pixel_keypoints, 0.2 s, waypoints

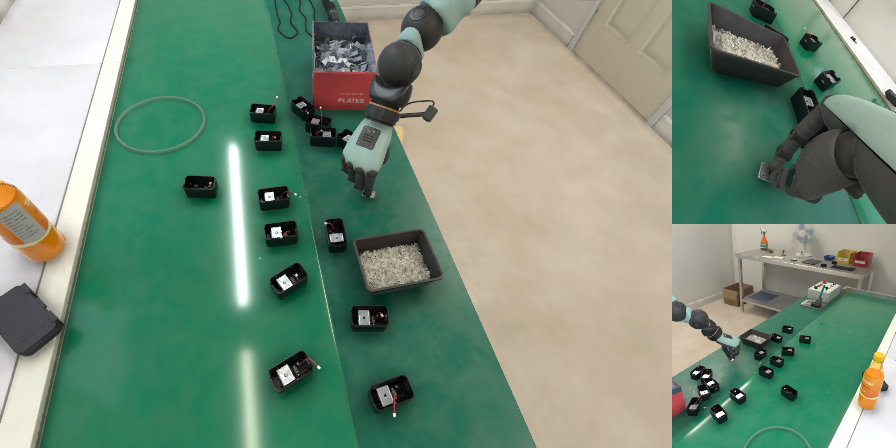R 63 -71 744, -6 58 81, -43 72 -55, 0, tips 14 40 124, 21 53 125, 5 44 64, -12 41 56, -27 39 52. Base. Camera 1331, 5 -58 -81

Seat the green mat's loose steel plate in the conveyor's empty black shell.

R539356467531426469526437463t502512495i499489495m500501498r500501499l500501498 B500500500
